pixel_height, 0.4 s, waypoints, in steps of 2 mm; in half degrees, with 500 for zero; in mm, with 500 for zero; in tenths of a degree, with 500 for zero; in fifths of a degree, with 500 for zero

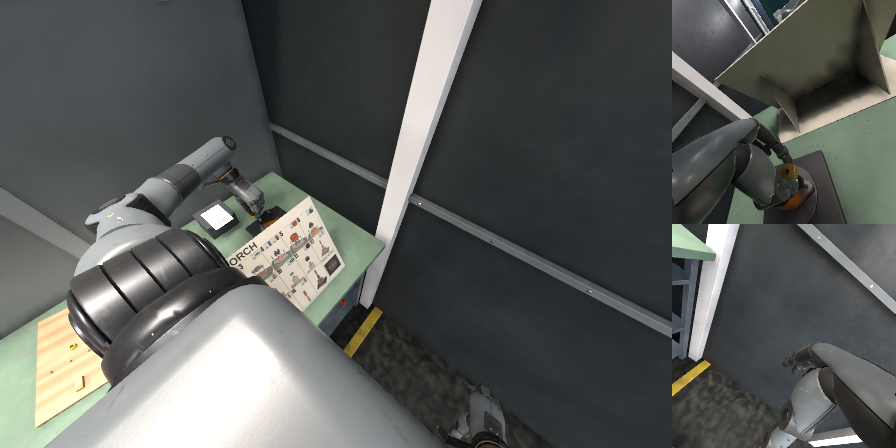R 308 710 -15, 0 100 1, 64 -1 77, 96, tips 17 -13 122, 29 106 123, 6 107 125, -18 107 121. L -294 609 535, 0 100 0, -93 0 38, 9, tips 17 -28 123, 25 -63 125, 6 -44 67, -13 -42 60. Base. Head 40 52. Camera 1545, 0 78 62, 100 0 0

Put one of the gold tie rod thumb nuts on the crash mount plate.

R461408417500500500500t500500500i500500500m500500500r500500500 L257213462500500500491t501495499i500505499m500500500r500500500 E500500
